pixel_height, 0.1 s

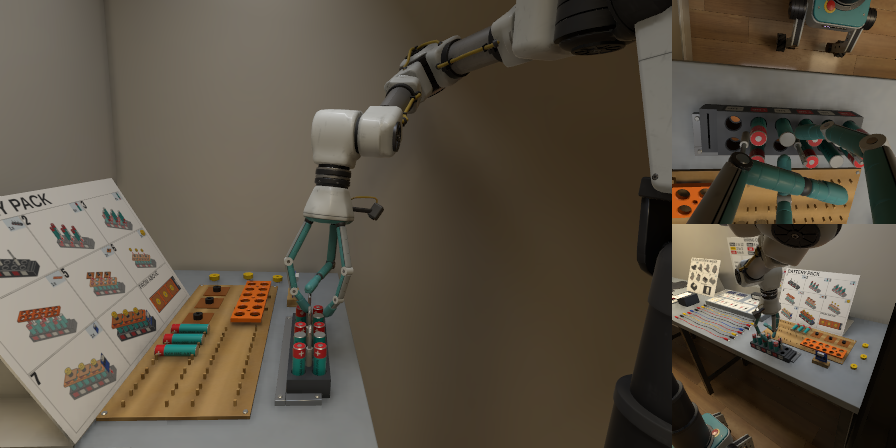R -16 266 581, -6 99 -15, -35 -16 -92, 49, tips 0 53 154, 18 9 200, -17 10 199. Base. Camera 351, 1 21 98, 100 -5 0

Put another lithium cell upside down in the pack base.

R304284124501514503500t500500500i501500501m500500500 B500500500
